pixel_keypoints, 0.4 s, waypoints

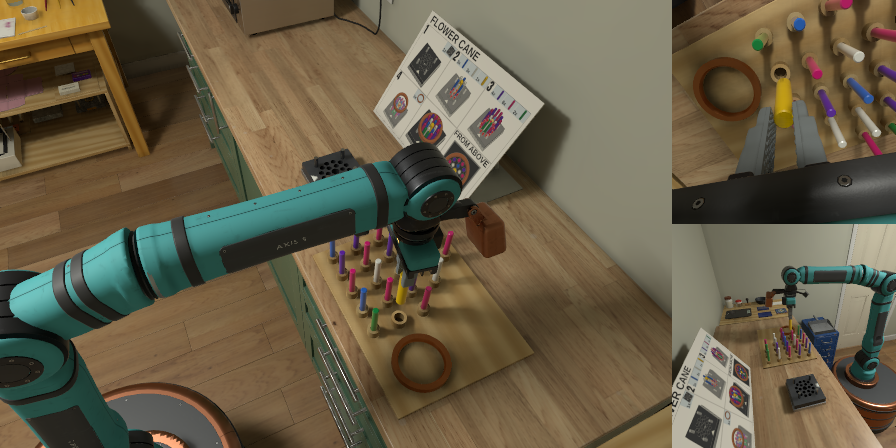R 118 86 832, 0 64 77, -24 -75 62, 17. Camera 861, 0 -64 -77

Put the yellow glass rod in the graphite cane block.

R557420531552500534549487521
